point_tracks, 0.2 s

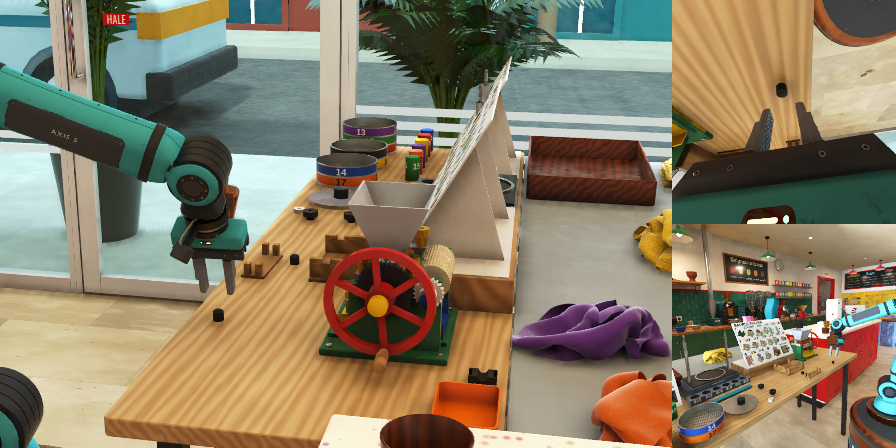R -191 98 1611, 4 79 62, -99 -5 13, 33. Base. Camera 1414, 1 -96 -30
0: (207.4, 225.1, 1.537)
1: (232.4, 284.7, 1.608)
2: (200.4, 282.7, 1.615)
base: (0.000, 0.000, 0.000)

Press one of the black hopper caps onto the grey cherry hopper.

0: (207.4, 238.6, 1.543)
1: (232.6, 297.1, 1.614)
2: (200.7, 295.4, 1.620)
